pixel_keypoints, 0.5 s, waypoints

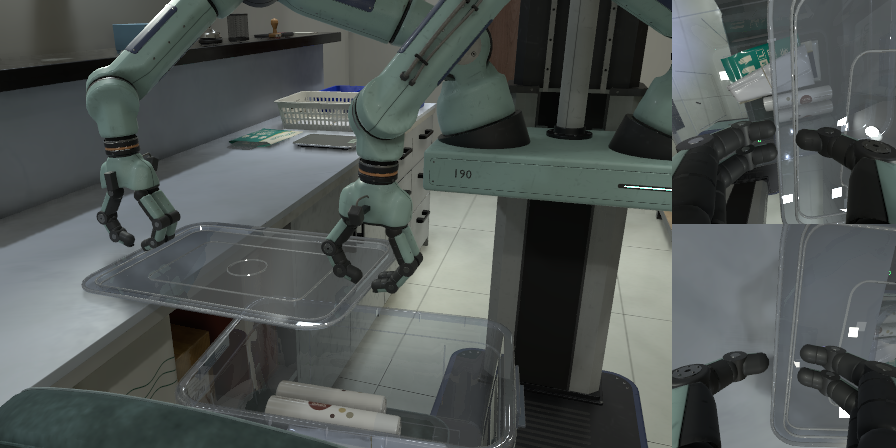R -370 40 1121, 8 95 31, 92 6 -40, 34, tips 0 -29 159, 15 28 160, -15 27 160. L 54 96 952, -5 93 36, -92 -18 35, 21, tips 0 25 159, 15 -18 160, -15 -19 160. Camera 1188, -2 -94 -34

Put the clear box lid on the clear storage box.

R296442507296530508320534506t500499499i500501500m500501500 L538483501525584498540589503t500494497i500504498m500505498
